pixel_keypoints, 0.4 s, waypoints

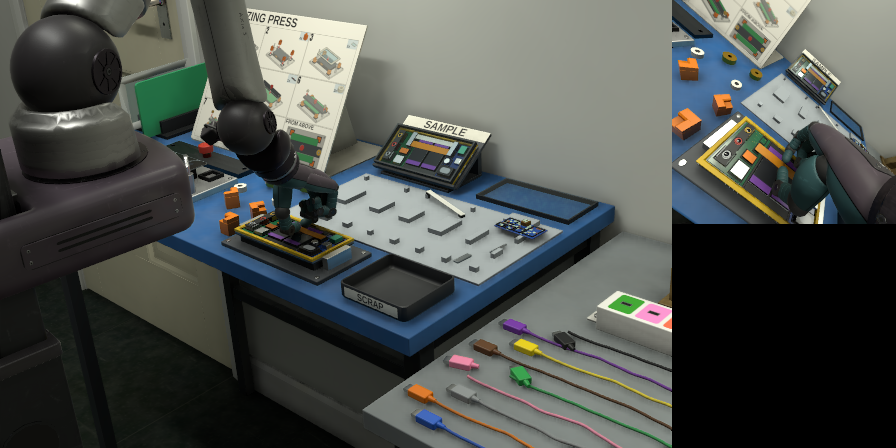R -49 12 1394, 4 90 43, 63 -36 69, 0, tips 18 34 106, 19 55 108, 6 44 68, -10 41 61, -22 41 55. Base. Camera 617, -8 -90 -42

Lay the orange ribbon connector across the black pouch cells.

R462402500461516499472507502t500496501i499504500m500500501r500500501l500500500
